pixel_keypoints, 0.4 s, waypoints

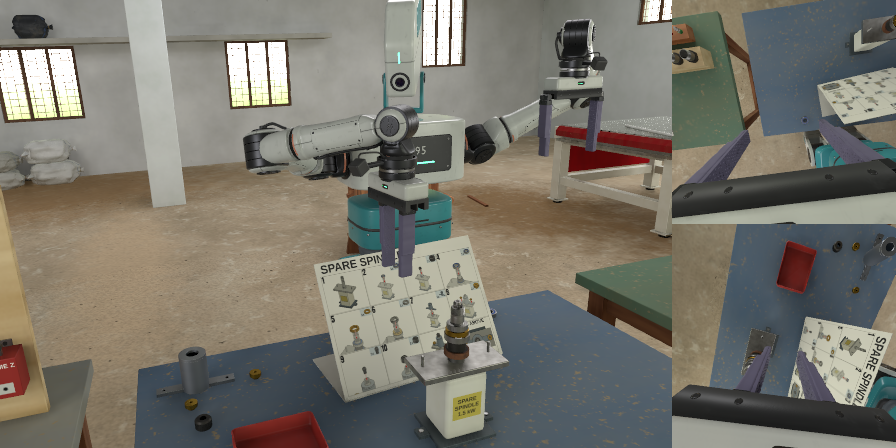R 112 75 977, 3 95 30, -44 -25 86, 48. L 555 -181 1264, 4 96 29, -94 13 -31, 128. Base. Camera 689, -4 -96 -29

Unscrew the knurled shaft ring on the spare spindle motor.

R614483477619589473606569480 L733310500704390500753382500 B500500500
